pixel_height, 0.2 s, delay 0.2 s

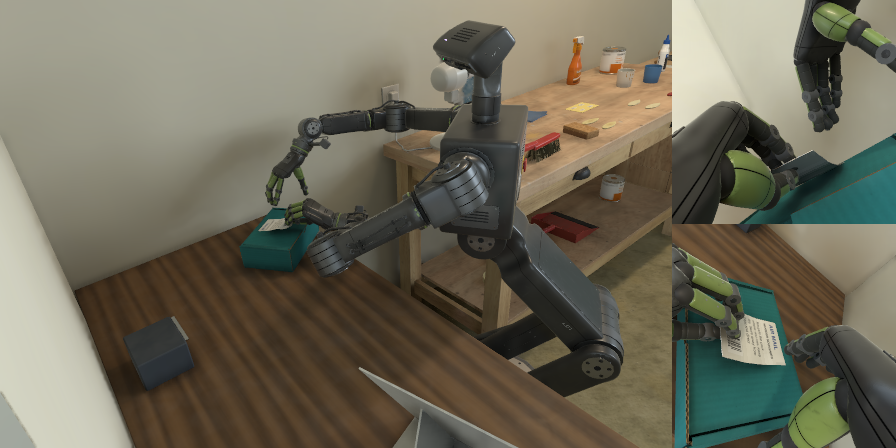R -207 647 1345, -5 100 -8, -78 -9 -62, 96, tips 15 -12 123, 21 106 124, 4 106 125, -12 106 122, -27 103 103. L -198 674 1248, -88 42 24, 41 91 -8, 0, tips 15 -42 123, 22 -53 124, 4 -55 124, -12 -52 121, -28 -54 109. Base. Camera 778, -5 49 87, 100 10 0

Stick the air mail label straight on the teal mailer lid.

R281207116513499484500t500500500i500500500m500500500r500500500l500502500 L290219103500500500500t502493498i499506498m500503499r500500500l500500500
